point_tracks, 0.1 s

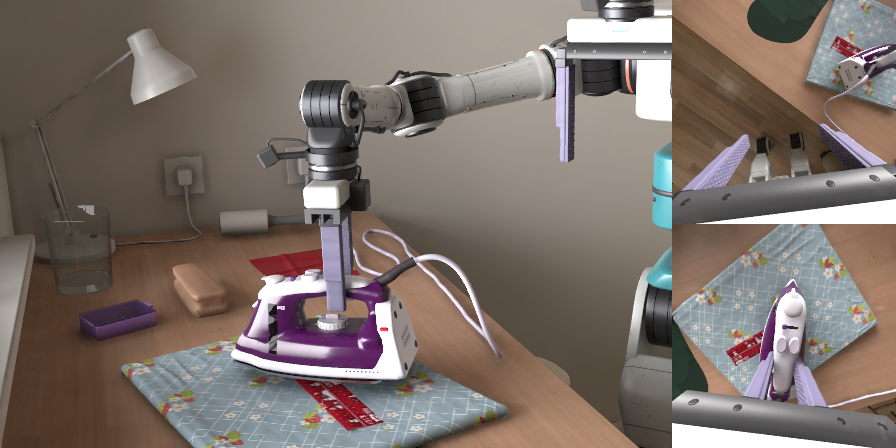R 6 97 1365, 6 96 27, 24 -27 93, 33. L 350 -85 1247, 5 96 26, -85 -10 52, 128. Camera 587, -5 -96 -26
0: (334.4, 208.7, 1.333)
1: (334.8, 302.2, 1.340)
2: (344.3, 288.8, 1.389)
10: (624.0, 54.9, 1.216)
11: (563.1, 150.1, 1.285)
12: (683.8, 157.6, 1.209)

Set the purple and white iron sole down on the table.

0: (334.8, 186.9, 1.348)
1: (334.5, 277.6, 1.363)
2: (343.6, 268.9, 1.397)
10: (625.1, 54.2, 1.216)
11: (564.0, 149.3, 1.286)
12: (684.7, 156.9, 1.210)
